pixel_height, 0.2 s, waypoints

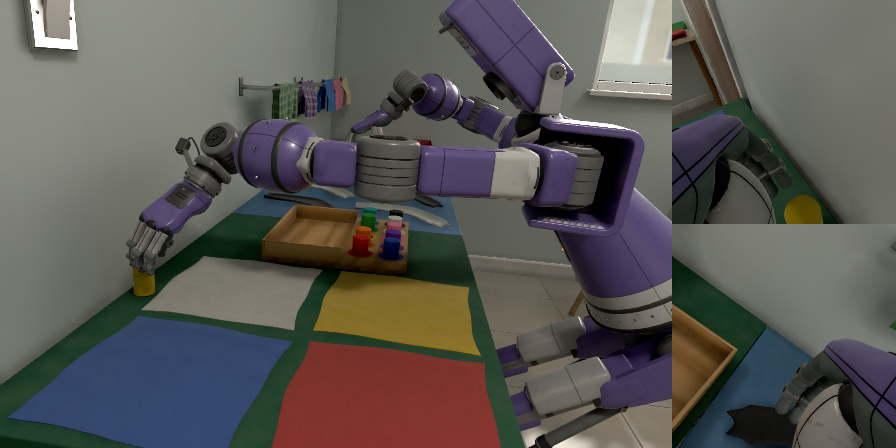R 86 222 1321, 0 100 0, -99 0 15, 41, tips 15 19 124, 21 75 125, 4 74 126, -13 76 122. L -295 313 782, -34 93 13, 34 0 94, 44, tips 15 -18 124, 21 -76 125, 4 -76 125, -12 -76 122. Base. Camera 385, 2 29 96, 100 -6 0

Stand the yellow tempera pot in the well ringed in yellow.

R362159163500500500501t500500500i500500500r500499500 L145261060500500500501t500500500i500500500m500500500r500500500
